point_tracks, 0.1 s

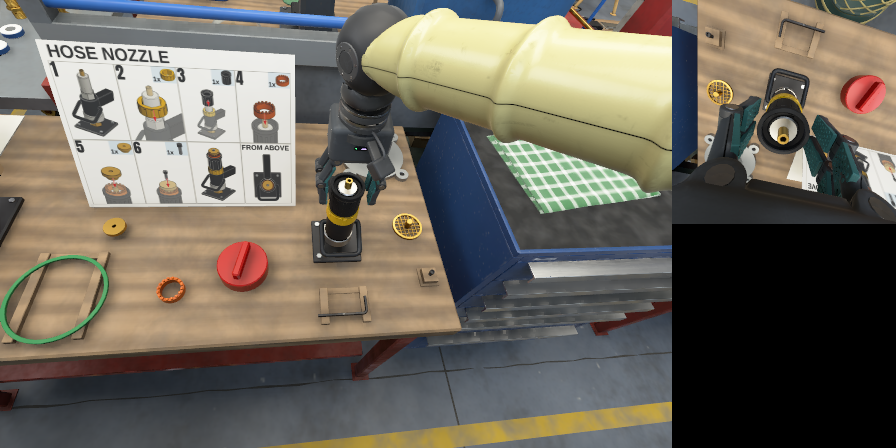R 19 -60 537, -10 53 84, -99 -1 -12, 68. Camera 599, 11 -54 -84
0: (358.3, 131.3, 0.436)
1: (372.3, 187.3, 0.542)
2: (320.0, 186.1, 0.532)

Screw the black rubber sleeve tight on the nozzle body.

0: (358.5, 131.3, 0.437)
1: (368.5, 178.1, 0.553)
2: (323.7, 195.9, 0.523)
